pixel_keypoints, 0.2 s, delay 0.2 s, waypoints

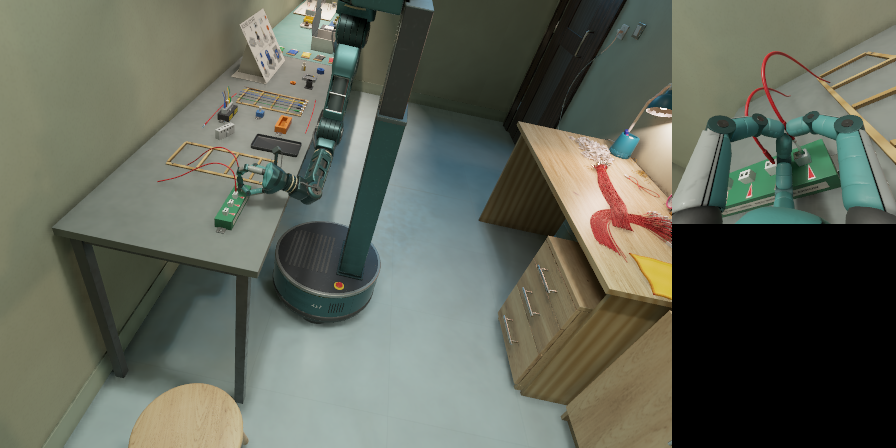R -315 -158 1284, -99 -13 5, 0 35 94, 5, tips 0 -9 137, 11 6 137, -10 6 136. Base. Camera 1620, 16 -77 -62

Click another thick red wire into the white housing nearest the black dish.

R438436504400426507402429500t500503498i494496497m504497497 B500500500
